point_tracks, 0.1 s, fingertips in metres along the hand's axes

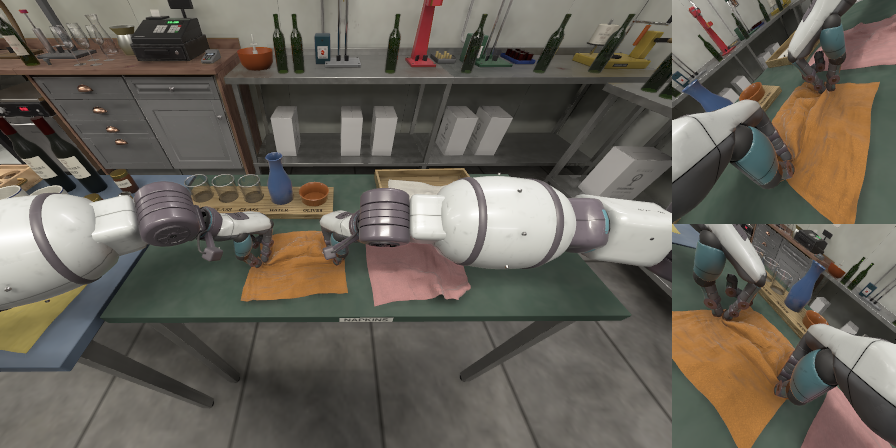R -2 78 611, -4 70 71, -45 -65 61, 0, tips 23 45 154, 25 64 155, 9 53 81. L -186 82 609, 3 71 70, -58 59 -56, 0, tips 22 -39 152, 26 -59 153, 9 -54 81. Base. Head 0 46. Camera 1333, 0 -70 -72
0: (336.3, 220.2, 0.525)
1: (335.9, 256.4, 0.605)
2: (332.4, 250.7, 0.617)
3 thumb: (0.023, 0.045, 0.154)
4 index: (0.025, 0.064, 0.155)
5 middle: (0.009, 0.053, 0.081)
10: (248.1, 221.4, 0.524)
11: (258.8, 257.8, 0.603)
12: (264.7, 252.6, 0.614)
13 thumb: (0.022, -0.039, 0.152)
14 index: (0.026, -0.059, 0.153)
15 middle: (0.009, -0.054, 0.081)
base: (0.000, 0.000, 0.000)
head: (0.001, 0.801)

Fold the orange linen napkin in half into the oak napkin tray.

0: (336.4, 220.8, 0.528)
1: (336.2, 256.8, 0.608)
2: (332.7, 251.0, 0.620)
3 thumb: (0.023, 0.058, 0.150)
4 index: (0.027, 0.052, 0.151)
5 middle: (0.009, 0.056, 0.079)
10: (248.6, 222.0, 0.528)
11: (259.3, 258.1, 0.606)
12: (265.1, 252.9, 0.618)
13 thumb: (0.022, -0.048, 0.150)
14 index: (0.027, -0.053, 0.151)
15 middle: (0.009, -0.055, 0.079)
